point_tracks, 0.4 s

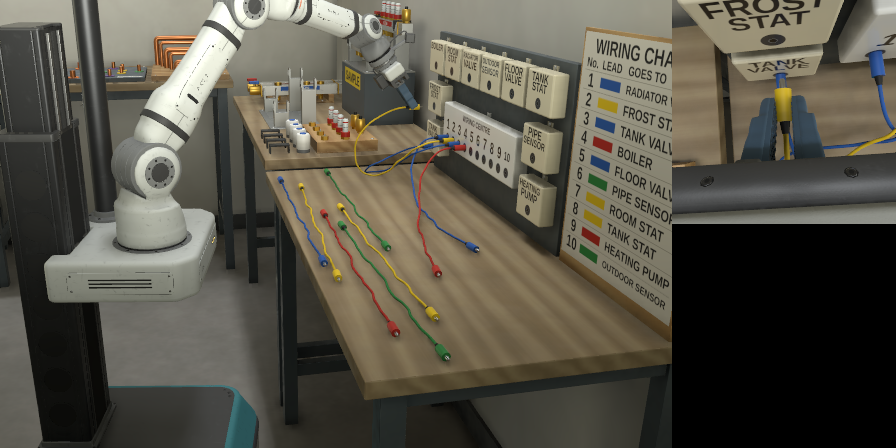R 196 -314 1890, 56 74 37, 20 32 -93, 12. Base. Camera 526, 0 -94 -33
0: (385.7, 64.3, 1.845)
1: (408.4, 101.3, 1.904)
2: (412.0, 103.3, 1.875)
base: (0.000, 0.000, 0.000)

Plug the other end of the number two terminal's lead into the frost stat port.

0: (388.7, 64.7, 1.849)
1: (411.7, 101.8, 1.905)
2: (414.1, 103.2, 1.886)
